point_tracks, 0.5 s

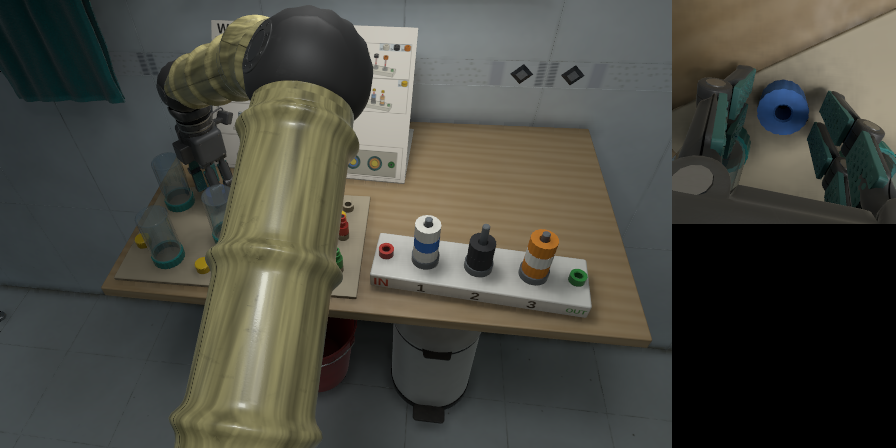R -242 -73 1044, 7 70 71, 66 51 -56, 58. Base. Camera 722, -6 -70 -72
0: (199.4, 137.9, 0.958)
1: (204.4, 177.7, 1.066)
2: (225.0, 195.9, 1.022)
base: (0.000, 0.000, 0.000)

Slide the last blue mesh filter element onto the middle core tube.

0: (200.3, 141.6, 0.964)
1: (208.0, 183.2, 1.065)
2: (222.8, 196.3, 1.034)
